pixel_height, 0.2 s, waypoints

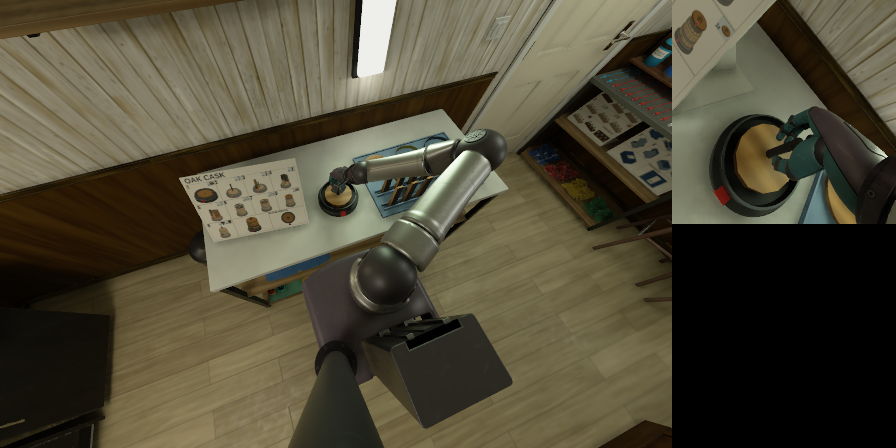R 9 822 570, 0 100 0, -62 0 78, 23, tips 15 28 124, 24 66 125, 6 66 125, -10 40 65, -22 39 59. Base. Camera 919, 0 90 43, 100 0 0

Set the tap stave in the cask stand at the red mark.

R337182134500500500499t500500500i500500500m500500500r500500500l500500500 B500501500
